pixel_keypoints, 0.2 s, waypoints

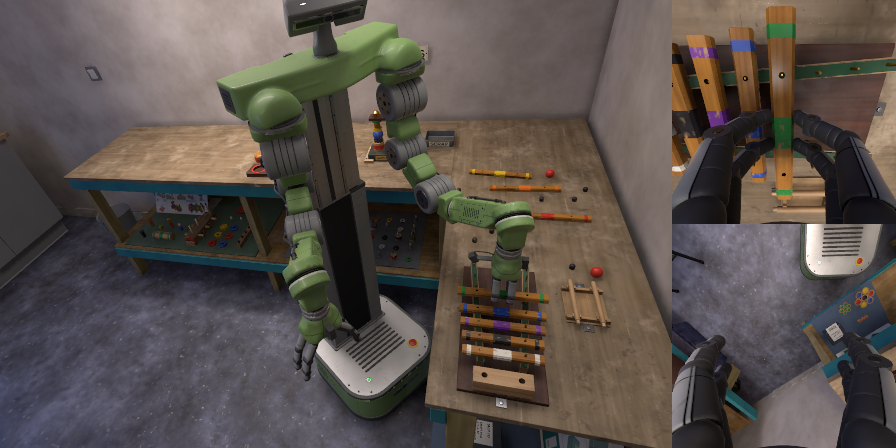R -18 297 939, 15 77 63, 79 -48 39, 126, tips 18 -74 147, 18 74 147, -18 74 147, -18 -74 147. L 442 183 1068, 15 77 62, 31 -64 71, 18, tips 19 15 147, 18 -19 146, -18 -17 146, -18 17 146. Base. Camera 955, -15 -77 -62

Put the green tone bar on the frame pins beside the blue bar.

R482640500466716500515660500 L668556504664599499663608509t500483493i500524489m500523490r500479491 B500500500
